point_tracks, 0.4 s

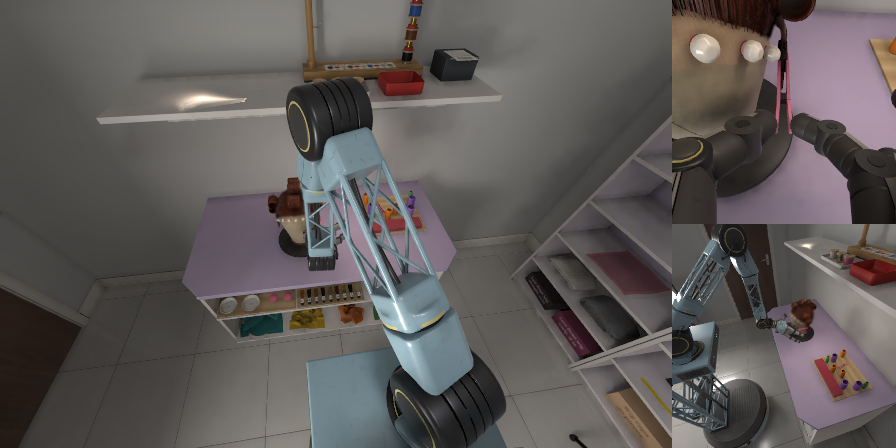R -65 26 1054, -7 -29 95, 100 -7 5, 10, tips 0 -18 175, 30 94 176, 0 15 177, -30 98 176. Base. Camera 938, 0 -67 -74
0: (319.8, 239.3, 0.940)
1: (315.8, 229.5, 1.054)
2: (323.0, 228.9, 1.055)
3: (0.000, -0.018, 0.175)
4: (0.030, 0.094, 0.176)
5: (0.000, 0.015, 0.177)
6: (-0.030, 0.098, 0.176)
base: (0.000, 0.000, 0.000)

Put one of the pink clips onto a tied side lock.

0: (319.5, 237.3, 0.946)
1: (316.8, 227.6, 1.060)
2: (321.6, 227.3, 1.061)
3: (0.000, -0.007, 0.171)
5: (0.000, -0.001, 0.170)
6: (-0.030, 0.097, 0.176)
